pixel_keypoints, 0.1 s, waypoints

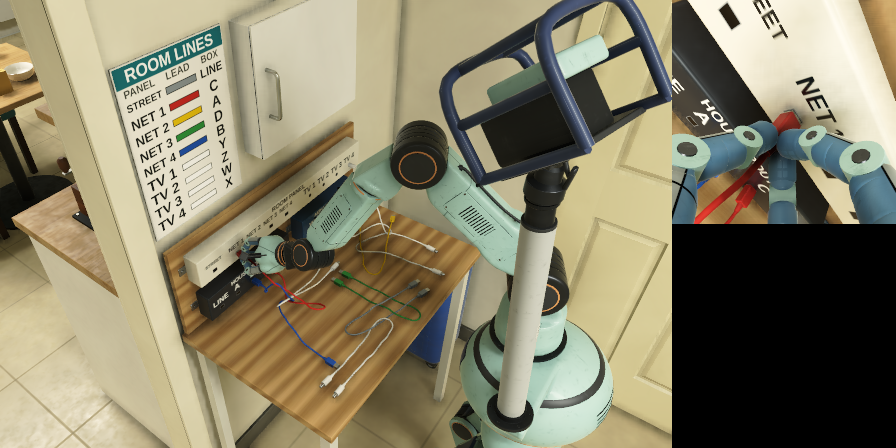R -225 78 1441, -69 5 72, 32 -88 36, 3, tips 0 -13 146, 3 2 144, -11 5 146. Base. Camera 1200, -1 -76 -64

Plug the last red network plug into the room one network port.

R441544501408556498415534503t500493500i514508502m493505500 B500500500
